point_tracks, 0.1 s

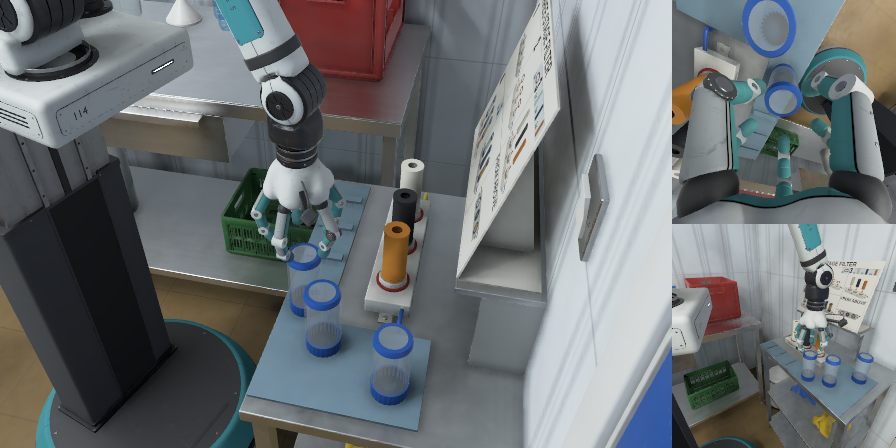R -54 19 963, 1 76 65, -74 -43 52, 75, tips 0 -46 147, 43 -14 146, 27 37 146, -27 36 146, -43 -14 146. Base. Camera 807, -1 -76 -65
0: (297.3, 173.3, 0.886)
1: (322.6, 248.5, 0.938)
2: (280.2, 221.9, 0.988)
3: (0.000, -0.046, 0.147)
4: (0.043, -0.014, 0.146)
5: (0.027, 0.037, 0.146)
6: (-0.027, 0.036, 0.146)
7: (-0.043, -0.014, 0.146)
base: (0.000, 0.000, 0.000)

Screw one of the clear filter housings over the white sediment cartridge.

0: (297.9, 173.9, 0.886)
1: (323.2, 249.2, 0.939)
2: (280.6, 222.4, 0.988)
3: (0.000, -0.046, 0.146)
4: (0.044, -0.014, 0.146)
5: (0.027, 0.037, 0.147)
6: (-0.027, 0.037, 0.146)
7: (-0.044, -0.014, 0.146)
